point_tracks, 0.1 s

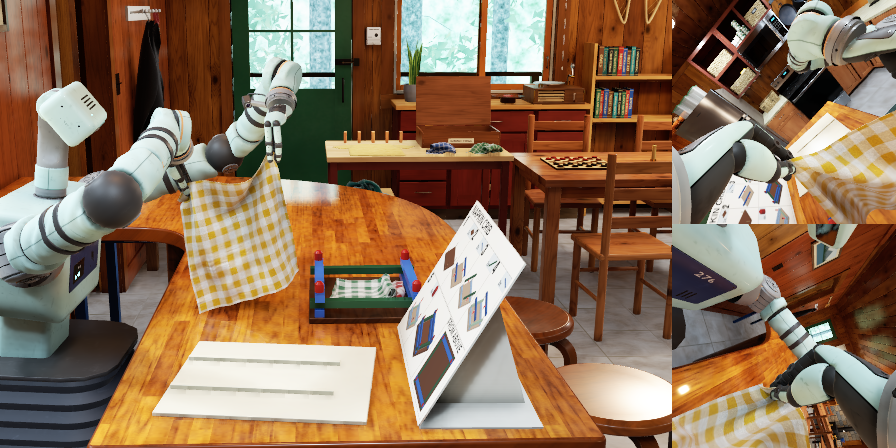R -309 -70 1760, 25 81 53, -35 -44 83, 0, tips 12 36 105, 18 41 105, 4 38 105. L -127 -135 1729, 0 100 2, 0 -2 100, 0, tips 12 -38 104, 18 -41 105, 4 -34 103. Base. Camera 1626, 0 -97 -24
0: (163.7, 139.0, 1.696)
1: (185.7, 191.1, 1.752)
2: (183.6, 187.2, 1.768)
3: (0.012, 0.036, 0.105)
4: (0.018, 0.041, 0.105)
5: (0.004, 0.038, 0.105)
10: (272.0, 96.9, 1.727)
11: (272.6, 156.7, 1.739)
12: (271.9, 156.1, 1.719)
13: (0.012, -0.038, 0.104)
14: (0.018, -0.041, 0.105)
15: (0.004, -0.034, 0.103)
base: (0.000, 0.000, 0.000)

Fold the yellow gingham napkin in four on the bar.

0: (162.1, 135.8, 1.693)
1: (181.6, 189.8, 1.744)
2: (180.2, 186.0, 1.761)
3: (0.016, 0.065, 0.089)
4: (0.015, 0.022, 0.095)
5: (0.005, 0.028, 0.099)
10: (273.4, 100.4, 1.721)
11: (274.0, 160.3, 1.736)
12: (273.3, 160.0, 1.716)
13: (0.016, -0.064, 0.090)
14: (0.015, -0.020, 0.093)
15: (0.005, -0.029, 0.099)
